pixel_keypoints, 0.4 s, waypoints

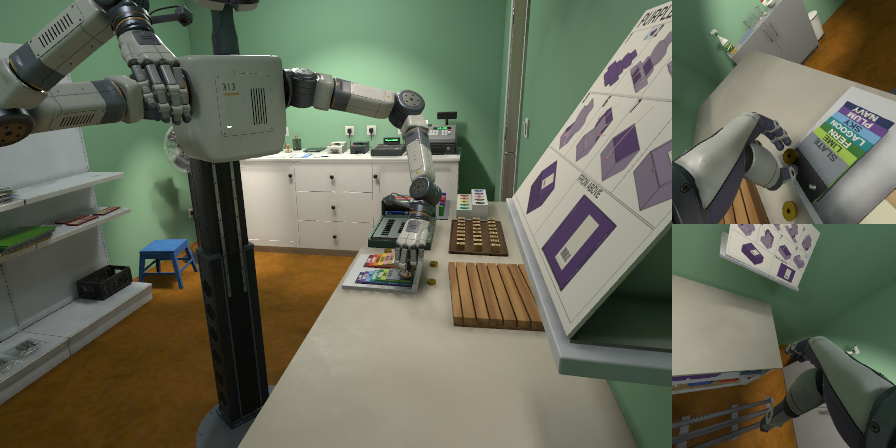R -281 -184 756, 5 95 29, 64 20 -74, 96, tips 15 -12 123, 21 106 124, 4 106 125, -13 107 122, -28 104 102. L 196 124 1246, 4 95 30, 50 -28 82, 29, tips 15 -25 124, 24 -69 125, 7 -69 125, -10 -41 65, -22 -40 58. Base. Camera 559, -5 -95 -29

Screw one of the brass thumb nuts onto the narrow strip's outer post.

R322222499 L569505499569559504568572493t500500500i500500500m500500500r500500501l501501502 B500500500
